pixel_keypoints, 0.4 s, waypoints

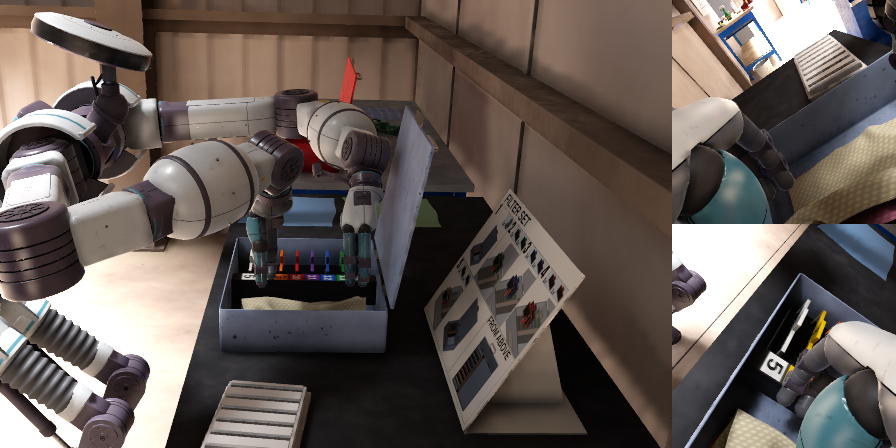R -142 95 1461, -2 99 10, -5 -10 99, 60, tips 21 18 153, 30 98 155, 6 98 154. L 35 95 1476, -3 98 19, -3 -20 98, 38, tips 21 -29 153, 30 -87 155, 6 -87 154. Base. Camera 1535, 3 -94 -34

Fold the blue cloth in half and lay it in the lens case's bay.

R426455502424553505427541508t500500500i500500500m500499500 L518459502515542506517556502t500503500i500497500m500497500
